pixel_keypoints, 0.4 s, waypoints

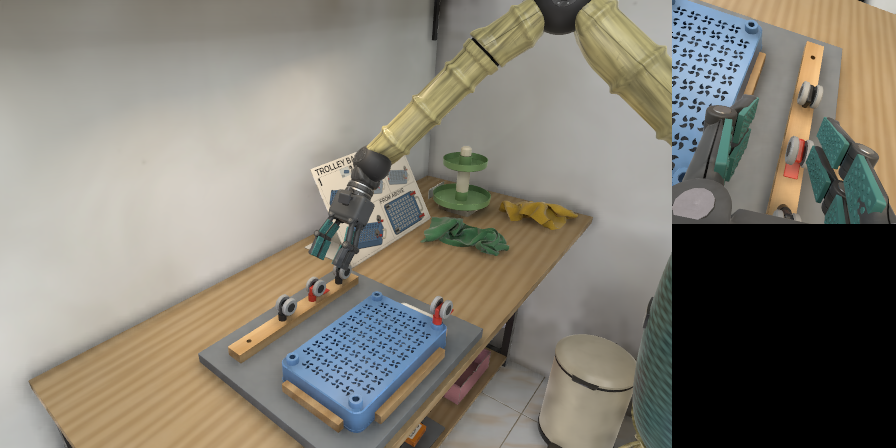R -13 70 1027, -41 91 -9, -75 -28 60, 58. Camera 691, -2 -90 -44

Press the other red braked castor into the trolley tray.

R501491533491569533467552532
